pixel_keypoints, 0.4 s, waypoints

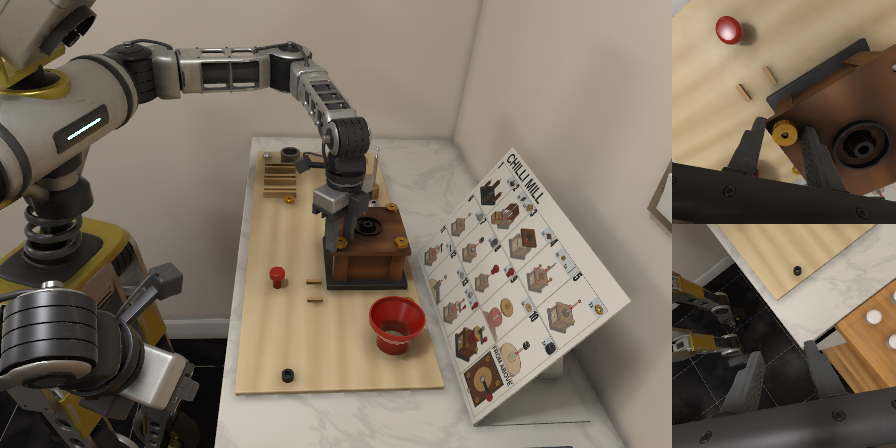R -186 175 572, 13 43 89, 93 25 -26, 42. L 7 28 959, -6 81 58, 66 -41 64, 37. Camera 706, 6 -81 -58

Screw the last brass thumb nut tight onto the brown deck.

R278701501310719501356746501 L504406502507480504492502499
